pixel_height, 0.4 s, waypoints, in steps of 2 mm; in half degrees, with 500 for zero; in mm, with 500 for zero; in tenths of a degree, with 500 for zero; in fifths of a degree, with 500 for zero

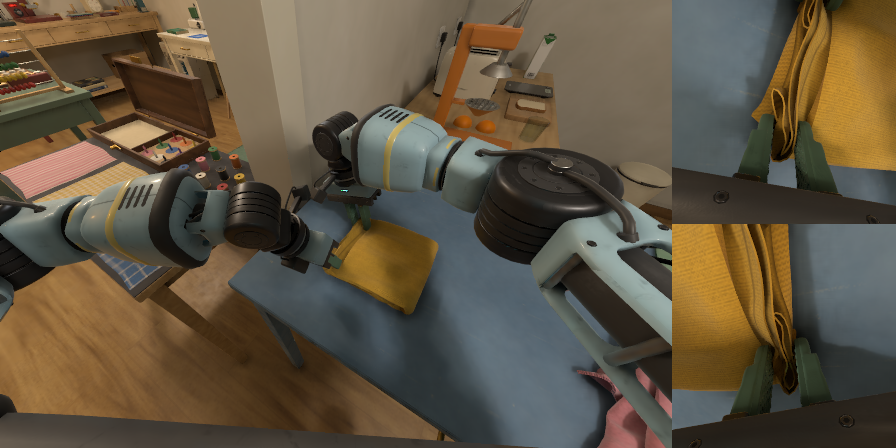R 60 404 366, 27 95 -18, -80 33 51, 20. L -12 402 260, 47 86 21, 80 -32 -50, 19. Base. Head 3 48. Camera 1224, 0 74 67, 100 0 0

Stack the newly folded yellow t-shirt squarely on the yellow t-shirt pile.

R361222410500500500494 L330260411500500500495
